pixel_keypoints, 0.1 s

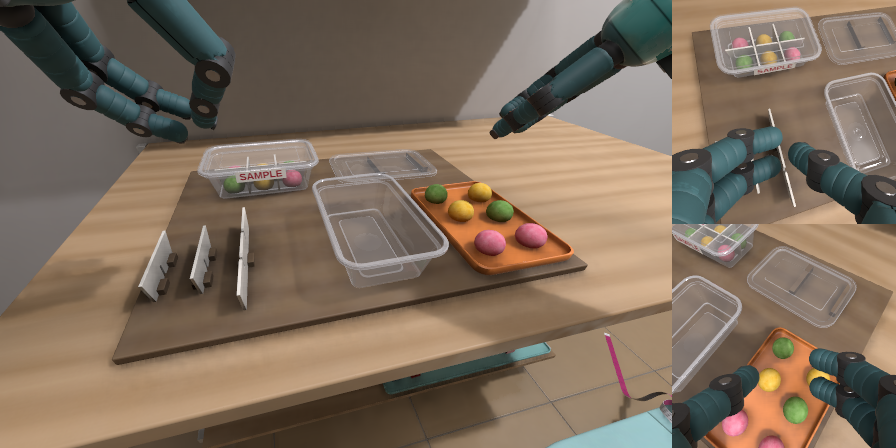R 197 -116 310, -47 38 79, 65 -45 61, 36, tips 0 -27 146, 12 26 147, -12 26 147. L -112 -83 211, 12 34 93, 99 -2 -12, 4, tips 0 12 143, 12 -9 145, -12 -9 145. Base. Head -14 36. Camera 232, 0 -81 -59

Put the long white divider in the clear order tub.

R830183496669351493683333502t500499500i500501500m500501500 L216101644382364561342369551t500504502i500495502m500495502 B500500500 E500499
